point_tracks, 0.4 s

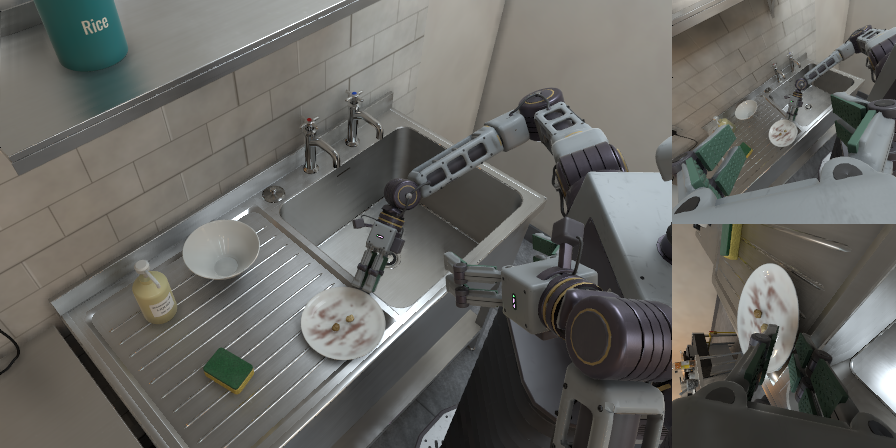R 73 141 1328, -37 92 7, 33 6 94, 26. L 203 48 701, -23 -23 94, 96 -19 19, 112. Camera 1414, 1 -66 -75
0: (383.6, 235.2, 1.320)
1: (362.3, 281.0, 1.306)
2: (367.5, 280.2, 1.350)
10: (548.6, 293.4, 0.587)
11: (538.2, 250.1, 0.713)
12: (445.0, 270.6, 0.688)

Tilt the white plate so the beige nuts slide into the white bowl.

0: (383.1, 238.1, 1.328)
1: (361.9, 283.6, 1.314)
2: (367.0, 282.8, 1.358)
10: (548.8, 293.6, 0.587)
11: (538.3, 250.2, 0.713)
12: (445.2, 270.6, 0.688)
